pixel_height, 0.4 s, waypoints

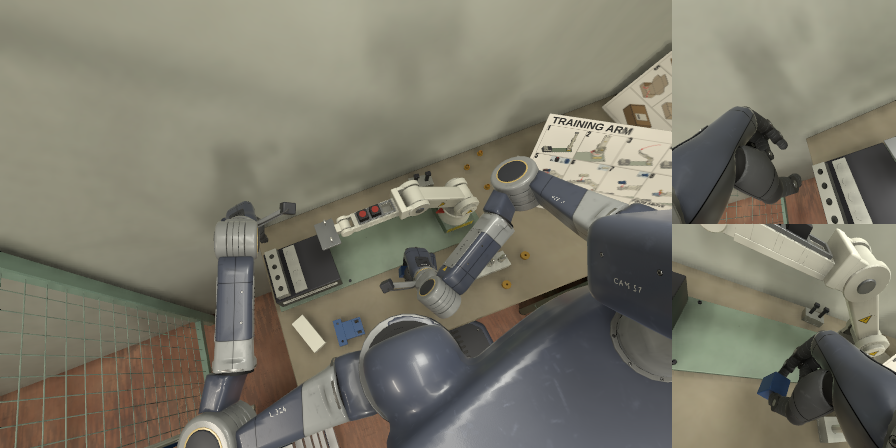R 82 910 247, -15 99 1, 3 0 100, 11, tips 15 28 124, 16 63 125, 6 45 63, -10 42 56, -22 42 51. L -274 703 300, 0 100 0, 50 0 -87, 21, tips 15 -22 125, 15 -73 126, 6 -43 74, -10 -41 66, -22 -39 59. Base. Camera 1065, -12 91 40, 99 13 0

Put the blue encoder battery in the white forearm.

R398244247500478499489t502517495i502483494m500500500r500500500l500500500 L259229363500500500499t500501500i500500500m500500500r500500499l500500500 B500500500
